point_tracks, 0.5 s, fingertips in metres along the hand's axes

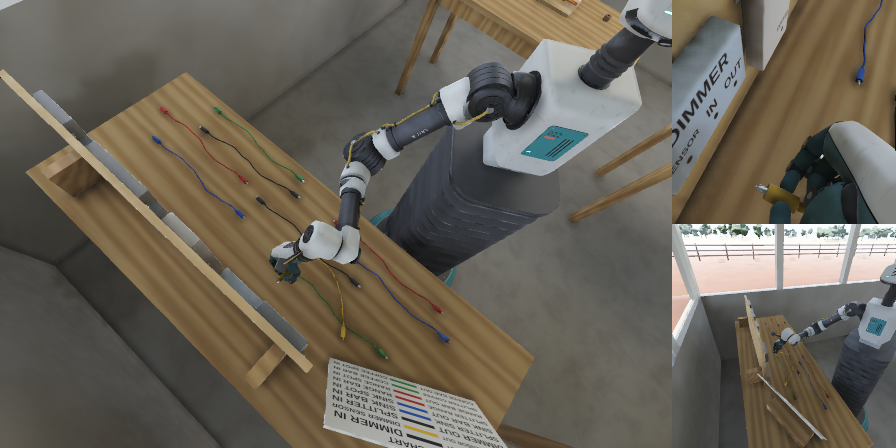R -143 146 876, -11 79 61, -75 -47 47, 2, tips 19 34 107, 19 58 108, 6 44 63, -10 43 57, -22 41 52. Base. Camera 1009, 11 -38 -92
0: (283.5, 243.6, 0.804)
1: (285.8, 278.5, 0.871)
2: (280.4, 274.1, 0.882)
3 thumb: (0.019, 0.034, 0.107)
4 index: (0.019, 0.058, 0.108)
5 middle: (0.006, 0.044, 0.063)
6 ring: (-0.010, 0.043, 0.057)
7 little: (-0.022, 0.041, 0.052)
base: (0.000, 0.000, 0.000)

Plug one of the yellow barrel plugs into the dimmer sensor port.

0: (277.5, 248.9, 0.796)
1: (281.0, 283.1, 0.866)
2: (276.0, 279.2, 0.875)
3 thumb: (0.019, 0.038, 0.105)
4 index: (0.019, 0.053, 0.106)
7 little: (-0.021, 0.041, 0.052)
